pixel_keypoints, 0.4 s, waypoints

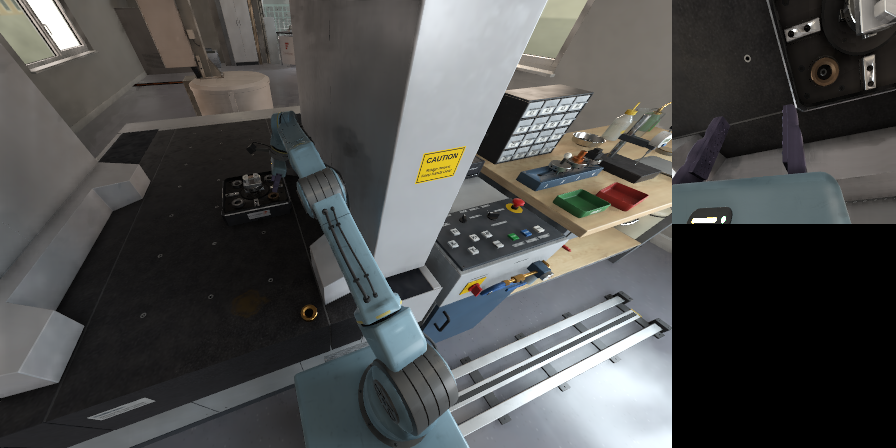R -226 -167 820, -36 73 58, -24 -67 70, 61. Base. Camera 636, 0 -72 -70

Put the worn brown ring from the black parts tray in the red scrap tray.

R450396574436440584444423579 B500500500
